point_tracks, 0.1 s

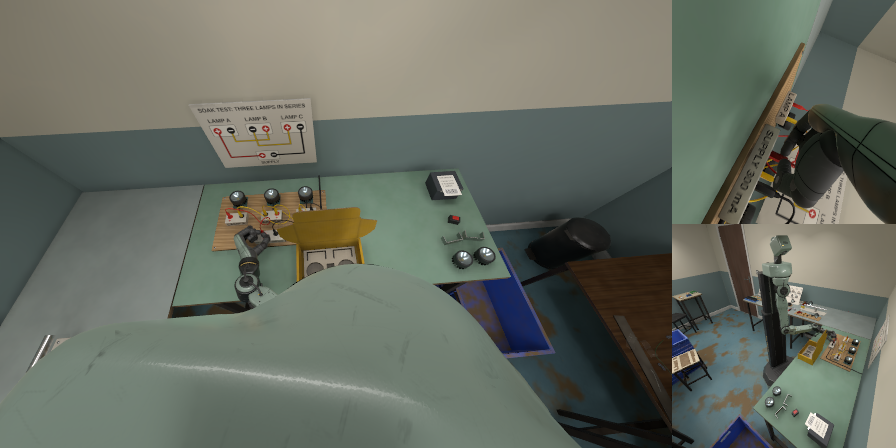R -295 29 897, 41 -61 68, -90 -37 21, 0, tips 21 41 129, 25 67 133, 8 54 75, -14 52 68. Base. Camera 850, 0 -50 -86
0: (240.4, 250.9, 0.815)
1: (263.4, 231.1, 0.895)
2: (259.2, 229.3, 0.899)
3: (0.021, 0.041, 0.129)
4: (0.025, 0.067, 0.133)
5: (0.008, 0.054, 0.075)
6: (-0.014, 0.052, 0.068)
base: (0.000, 0.000, 0.000)

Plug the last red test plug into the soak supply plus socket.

0: (235.9, 252.6, 0.793)
1: (260.2, 232.8, 0.874)
2: (255.3, 230.6, 0.879)
3: (0.021, 0.038, 0.129)
4: (0.025, 0.070, 0.132)
